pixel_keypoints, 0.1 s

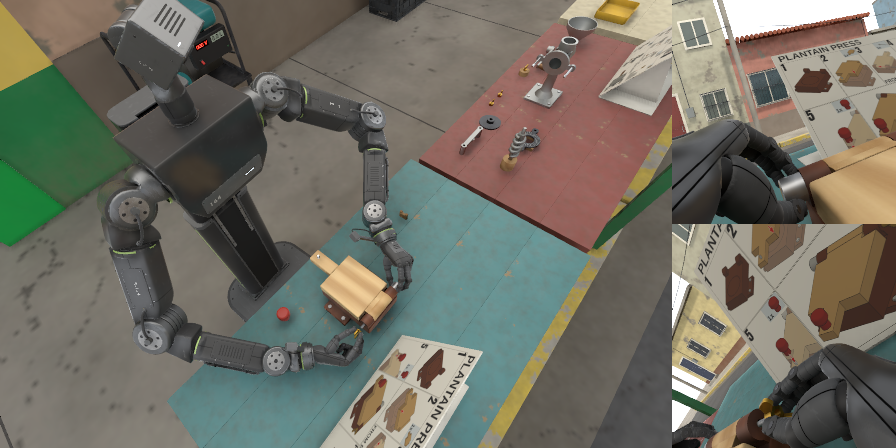R 50 274 836, 69 -65 32, 73 64 -25, 7, tips 13 28 105, 20 47 106, 6 49 105, -9 36 47, -18 35 42. L 160 163 892, 5 97 22, -56 -15 81, 18, tips 13 -23 104, 20 -54 105, 5 -54 105, -9 -36 47, -18 -35 43. Base. Camera 923, -9 -54 -84

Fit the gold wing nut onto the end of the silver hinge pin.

R488718506518655504524664505t502511497i498495498m499494498r500499500l500500500 L558526500556589494562593507t502480493i499510497m500510496r499499499l500500500 B500500500
